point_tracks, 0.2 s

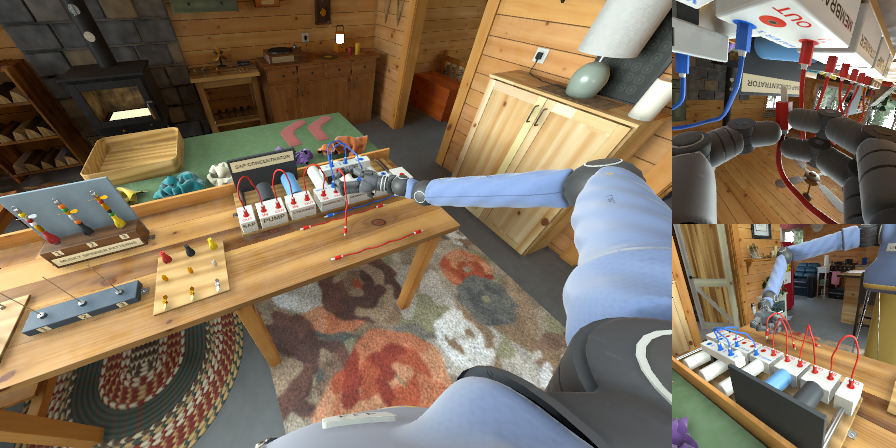R 1 -190 1014, -93 -18 32, -35 74 -57, 2, tips 0 -14 160, 15 13 161, -15 8 159. Base. Head -16 46. Camera 762, 0 -70 -71
0: (363.7, 180.1, 0.975)
1: (336.2, 174.6, 1.020)
2: (334.3, 178.1, 1.008)
3: (0.000, -0.014, 0.160)
4: (0.015, 0.013, 0.161)
5: (-0.015, 0.008, 0.159)
base: (0.000, 0.000, 0.000)
head: (-0.279, 0.801)

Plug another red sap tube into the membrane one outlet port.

0: (361.2, 177.6, 0.997)
1: (334.7, 176.9, 1.053)
2: (333.1, 179.6, 1.040)
3: (0.000, 0.005, 0.147)
4: (0.015, -0.006, 0.150)
5: (-0.015, -0.004, 0.152)
